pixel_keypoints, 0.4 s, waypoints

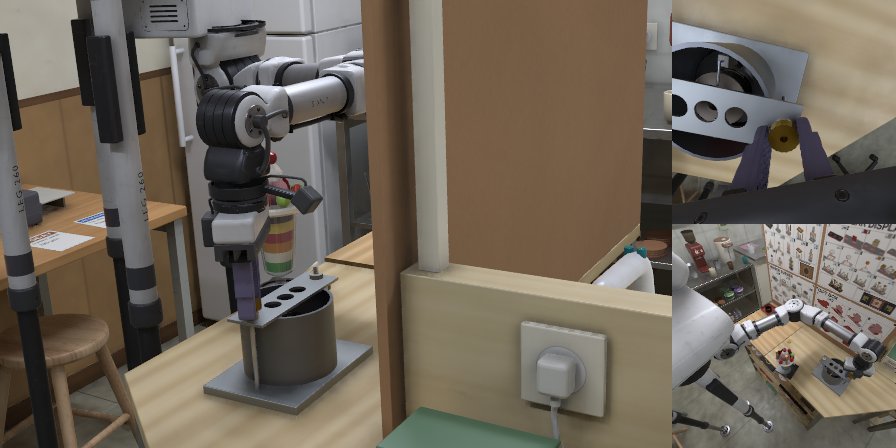R -103 95 1163, 6 95 29, -9 30 -95, 26. Base. Camera 551, -6 -95 -29

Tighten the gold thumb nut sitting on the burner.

R404474500420614486406620515 B500500500
